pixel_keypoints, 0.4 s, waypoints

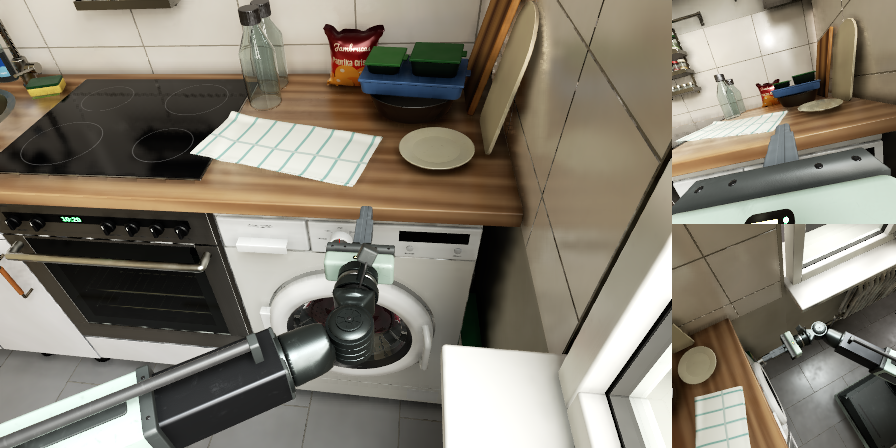R 55 -16 829, 14 -68 72, 99 5 -14, 0. Camera 1510, -7 -73 -68

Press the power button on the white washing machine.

R525610583525537573536538574
